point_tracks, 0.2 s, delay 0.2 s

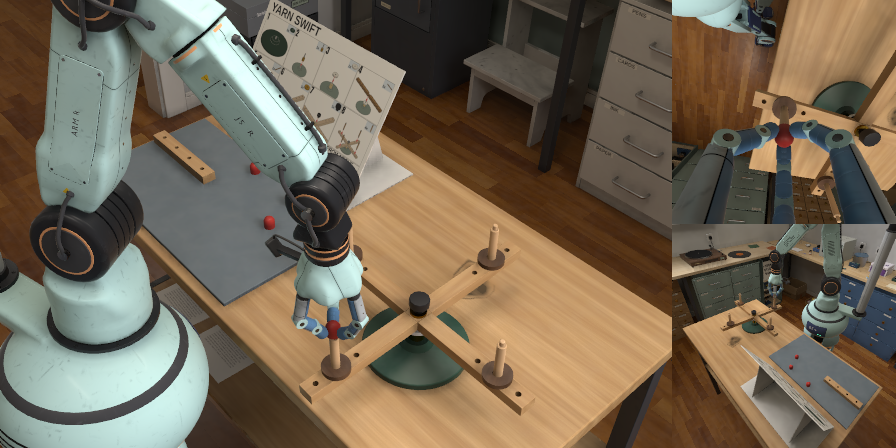R -5 146 1150, 4 74 68, 89 -33 31, 16, tips 0 -15 146, 14 8 146, -14 8 146. Base. Camera 1039, -1 -76 -65
0: (327.1, 266.3, 1.069)
1: (320.1, 329.7, 1.145)
2: (342.5, 320.3, 1.156)
3: (0.000, -0.015, 0.146)
4: (0.014, 0.008, 0.146)
5: (-0.014, 0.008, 0.146)
base: (0.000, 0.000, 0.000)

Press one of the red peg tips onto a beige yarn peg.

0: (327.0, 273.3, 1.077)
1: (319.0, 336.2, 1.152)
2: (343.4, 326.0, 1.164)
3: (0.000, 0.012, 0.128)
4: (-0.019, -0.010, 0.119)
5: (0.019, -0.011, 0.119)
